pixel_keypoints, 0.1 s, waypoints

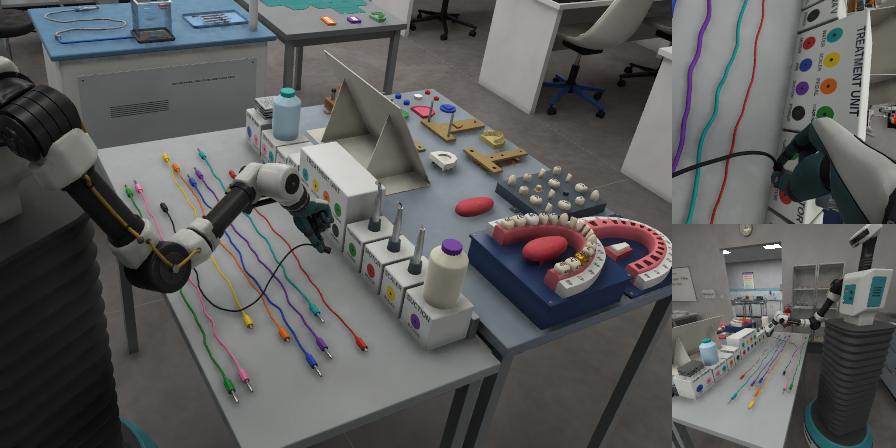R -36 49 1564, 42 87 27, 13 -35 93, 2, tips 15 35 124, 16 59 126, 6 45 63, -10 43 56, -22 42 51. Base. Camera 1022, 9 -82 -57

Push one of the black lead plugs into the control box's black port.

R452460506480521519479517514t501514495i502485494m500500500r501499500l500500500 B501500500
